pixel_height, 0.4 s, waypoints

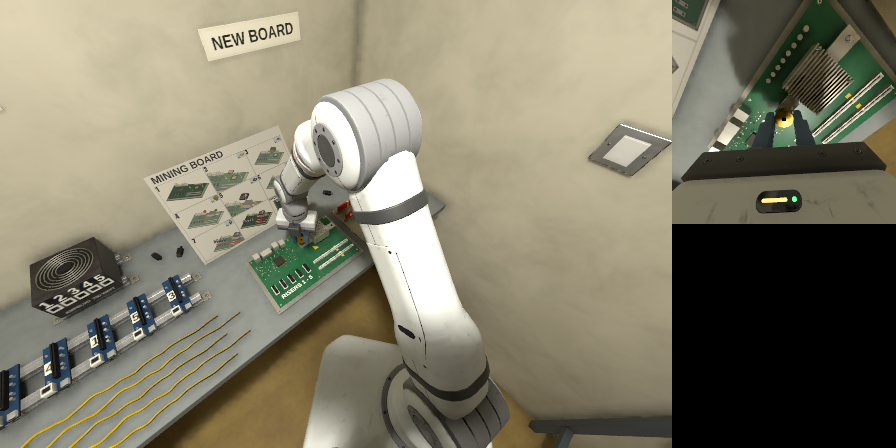R -111 642 459, 0 100 1, 99 0 -11, 26. Base. Head 11 51. Camera 694, 0 78 63, 100 0 0

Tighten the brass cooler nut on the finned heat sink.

R300239052500612501496 B500500500
